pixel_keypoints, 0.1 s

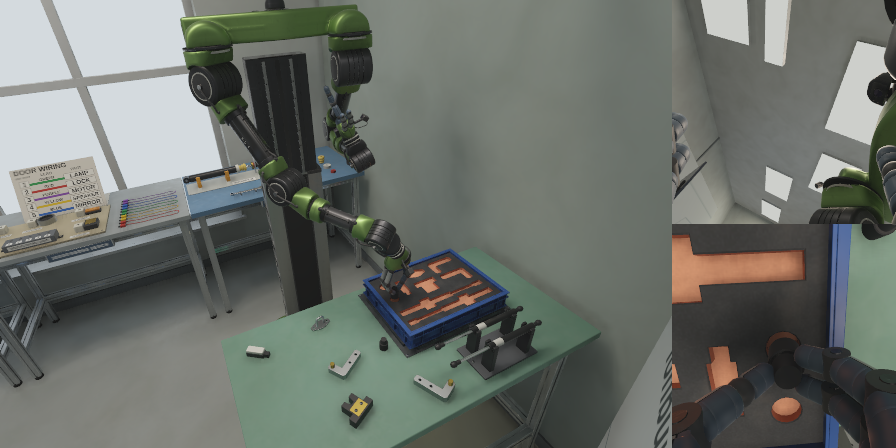R 198 212 1209, 1 87 49, -89 23 -40, 13, tips 0 -15 145, 12 16 146, -12 14 147. L 1 -385 1148, -29 -47 -84, -41 -73 55, 126, tips 0 75 145, 12 -74 147, -12 -74 147. Base. Camera 930, -7 -86 -51

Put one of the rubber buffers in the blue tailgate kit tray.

R560550502561593500556595504t500504499i500494498m500495498 L509357500
